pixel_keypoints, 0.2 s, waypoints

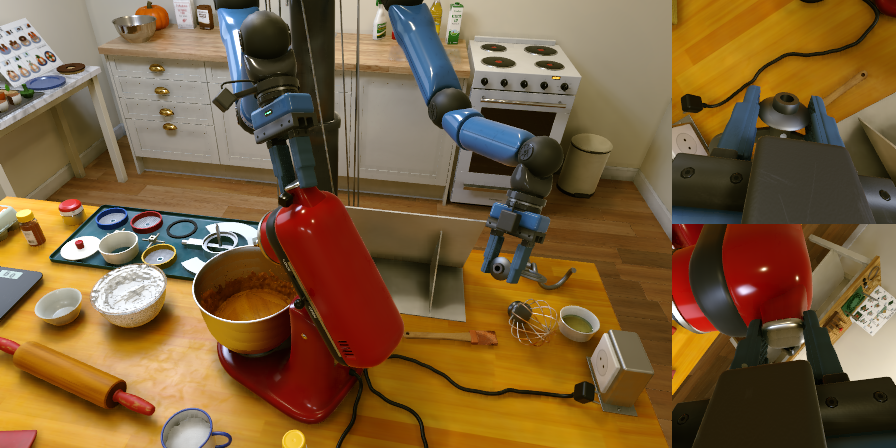R -58 -62 703, 22 98 1, 68 -15 -72, 36. L 311 90 879, -27 95 15, -64 -30 70, 44. Base. Camera 837, 1 -80 -60

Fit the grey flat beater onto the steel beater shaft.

R444321498459440480467435516 L660474480626559462654575476 B500500500
